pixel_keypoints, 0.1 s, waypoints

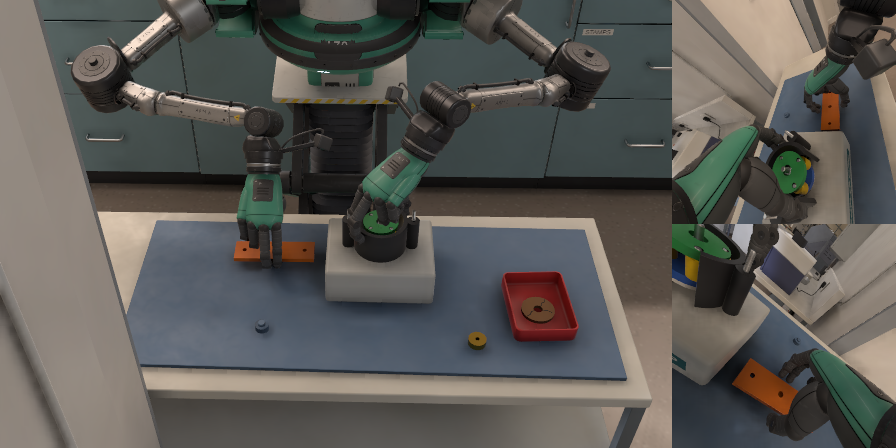R -109 44 1383, 1 76 65, -2 65 -76, 52, tips 15 13 124, 24 80 125, 6 80 125, -10 40 67, -22 40 59. L 73 -4 1288, 1 74 67, 82 -39 42, 82, tips 16 3 125, 24 -94 126, 6 -94 126, -10 -43 56, -22 -41 51. Base. Camera 1808, -1 -75 -67

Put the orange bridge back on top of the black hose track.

R434456500439518497436553503t500508500i500492500m500495500r500500500l500500500 L546408500564479498521510503t500497501i500502500m500502500r500500500l500500500 B500500500
